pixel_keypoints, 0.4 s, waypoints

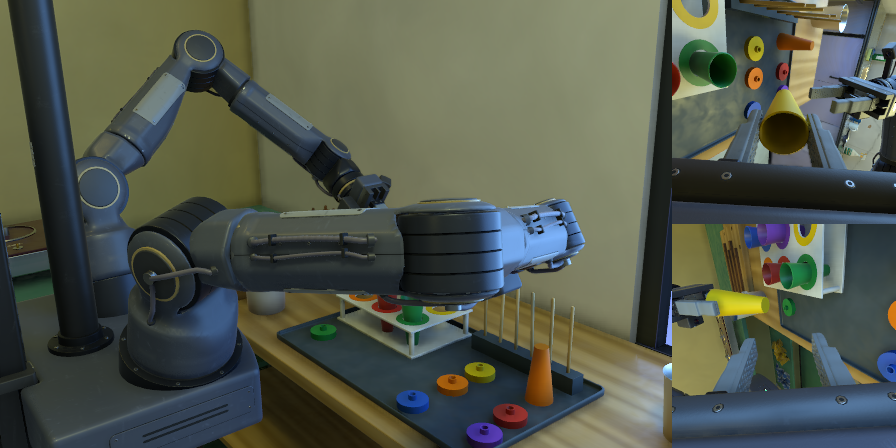R 176 82 1084, -48 32 82, 34 93 -17, 53. L 99 33 1214, 51 70 -51, 29 -69 -66, 41. Base. Camera 1380, -4 -96 -28

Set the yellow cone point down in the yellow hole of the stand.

R686525499636578494665629470 L555438484588521515570535519 B500500500
